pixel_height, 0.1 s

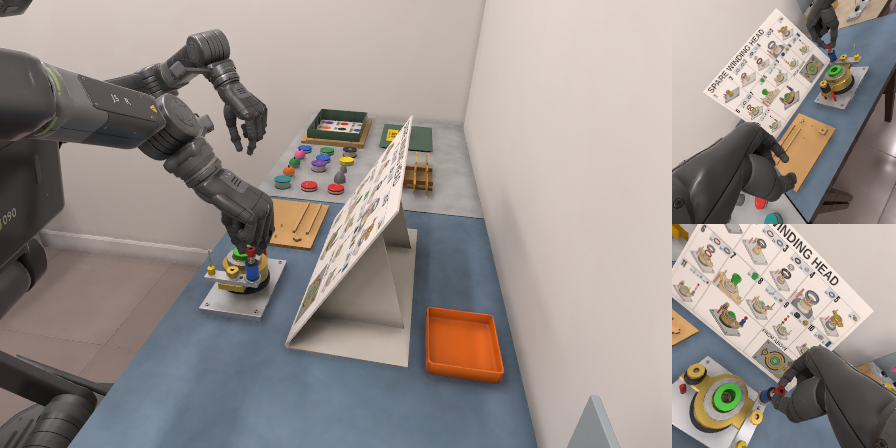R -123 404 620, 0 100 0, 100 0 -9, 3, tips 16 35 124, 16 60 125, 7 45 62, -10 43 56, -22 41 51. L -191 371 977, 0 100 1, -82 0 58, 7, tips 15 -31 124, 15 -63 125, 7 -43 74, -10 -40 66, -21 -39 59. Base. Camera 533, 2 50 87, 100 -3 0

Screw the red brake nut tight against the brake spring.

R249246129500540500497t500508497i501493498m500500500r500500500l500500500 L243147162500500500501t500500500i499499500m500500500r500499499l500500500 B500500500
